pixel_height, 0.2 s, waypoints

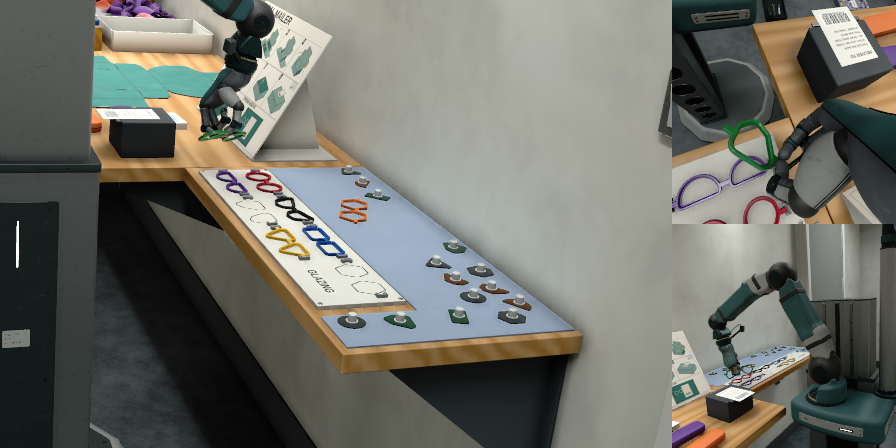R -152 581 2096, 29 84 -46, -76 49 43, 0, tips 17 35 106, 19 53 108, 7 45 63. Base. Camera 653, 4 33 94, 99 -11 0

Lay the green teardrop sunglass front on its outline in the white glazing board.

R223146055505459523501t502516490i503485489m500500500 B500500500
